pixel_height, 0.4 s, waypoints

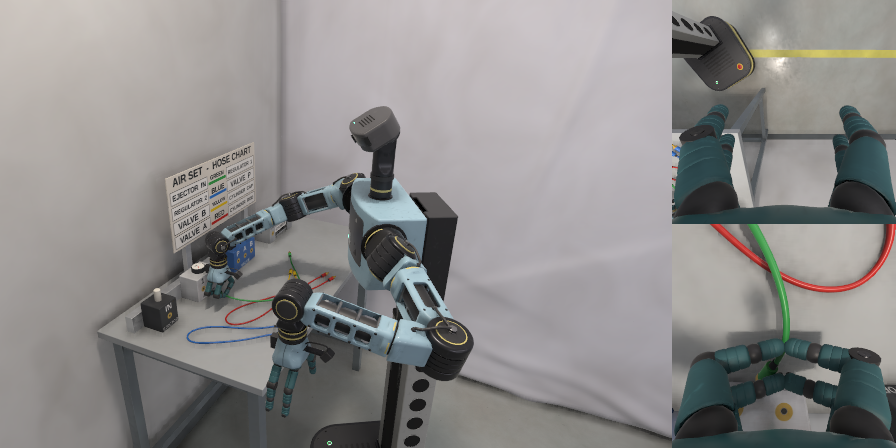R -375 943 1379, -1 100 0, -34 0 -94, 0, tips 19 -7 109, 19 8 109, -19 6 105, -19 -5 105. L -62 733 746, 0 100 0, -38 0 -93, 112, tips 19 66 131, 19 -66 131, -19 -66 131, -19 66 131. Base. Camera 971, 2 42 91, 100 -4 0

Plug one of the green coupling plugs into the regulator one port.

R233299032500501499500t500509494i500487490m500493496r500506496 L291385239 B500500500
